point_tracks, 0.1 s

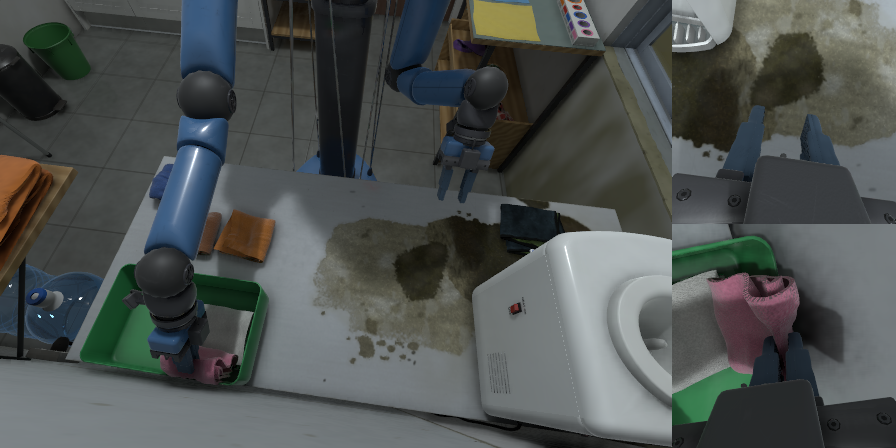R -280 261 586, -10 84 53, -12 52 -85, 10. L 263 -66 702, -9 86 51, -99 -14 5, 36. Base. Camera 1540, 2 -46 -89
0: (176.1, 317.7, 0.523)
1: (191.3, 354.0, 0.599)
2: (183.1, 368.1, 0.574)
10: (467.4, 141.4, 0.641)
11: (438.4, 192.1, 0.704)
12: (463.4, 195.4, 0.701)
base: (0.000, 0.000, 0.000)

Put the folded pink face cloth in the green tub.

0: (178.4, 311.9, 0.527)
1: (193.1, 348.8, 0.603)
2: (185.9, 361.2, 0.580)
10: (467.5, 141.4, 0.641)
11: (438.4, 192.1, 0.704)
12: (463.4, 195.4, 0.701)
